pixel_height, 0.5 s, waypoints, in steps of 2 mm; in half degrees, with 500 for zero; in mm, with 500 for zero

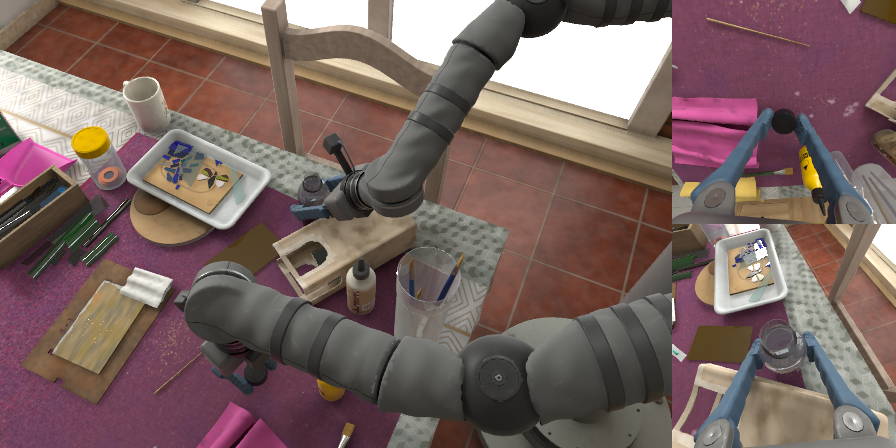R -76 874 641, -56 71 43, 60 0 80, 58. L -160 882 311, 1 100 0, 67 0 74, 35. Camera 1699, -3 83 56, 100 4 0

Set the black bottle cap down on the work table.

R311198412499500500491 L258381388500500501490
